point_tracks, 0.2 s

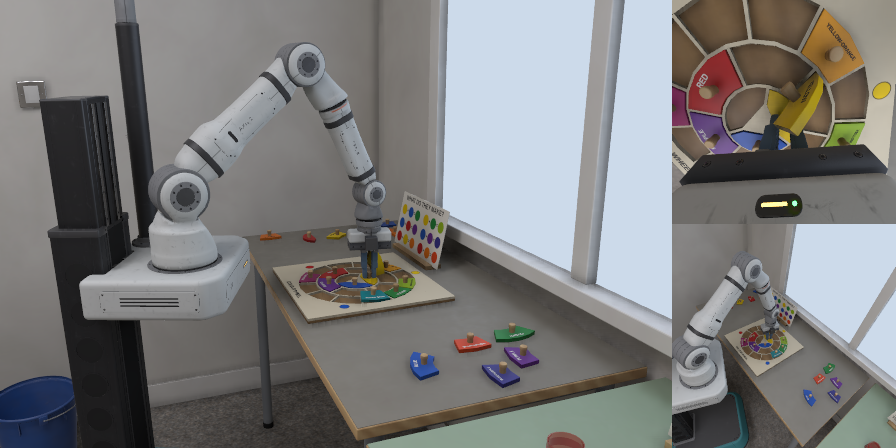R 90 132 1580, 2 97 26, 99 -4 9, 13. Base. Camera 575, -2 -96 -26
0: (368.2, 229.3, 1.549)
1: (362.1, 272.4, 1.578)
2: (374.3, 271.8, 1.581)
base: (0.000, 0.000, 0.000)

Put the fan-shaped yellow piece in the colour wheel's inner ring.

0: (368.2, 229.3, 1.549)
1: (359.1, 272.6, 1.577)
2: (377.5, 271.7, 1.582)
